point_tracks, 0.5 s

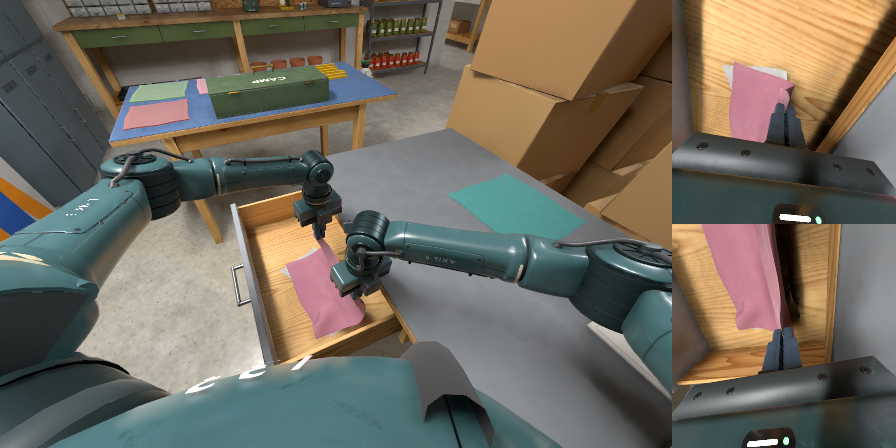R 44 152 567, -4 65 76, 87 -35 34, 2. L -45 26 695, -1 70 72, 87 -35 34, 2. Base. Head 18 46. Camera 1281, 0 -70 -72
0: (361.3, 262.8, 0.476)
1: (350.7, 293.7, 0.564)
2: (359.2, 289.2, 0.571)
10: (316.6, 199.0, 0.609)
11: (322.2, 231.3, 0.699)
12: (314.9, 234.3, 0.692)
base: (0.000, 0.000, 0.000)
head: (0.320, 0.799)

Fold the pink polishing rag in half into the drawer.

0: (356.9, 270.5, 0.487)
1: (347.5, 299.4, 0.575)
2: (355.1, 295.4, 0.582)
10: (313.3, 206.4, 0.620)
11: (318.9, 237.4, 0.710)
12: (312.4, 240.1, 0.703)
